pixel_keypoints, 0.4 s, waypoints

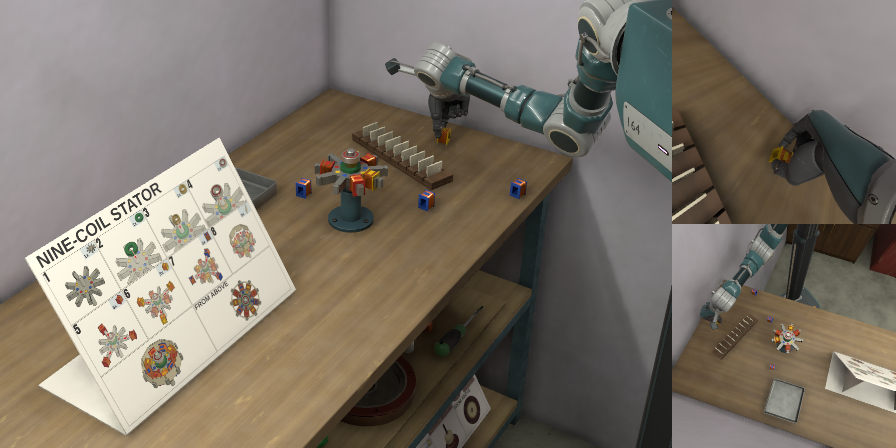R 233 -212 2163, 1 84 54, 40 -50 77, 9, tips 15 29 124, 15 62 125, 7 43 70, -10 40 62, -21 40 56. Base. Camera 1858, -1 -83 -55

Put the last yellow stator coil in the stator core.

R588249486585327488587322485t501513496i502488496m500500496r500500496l500501497 B500500500
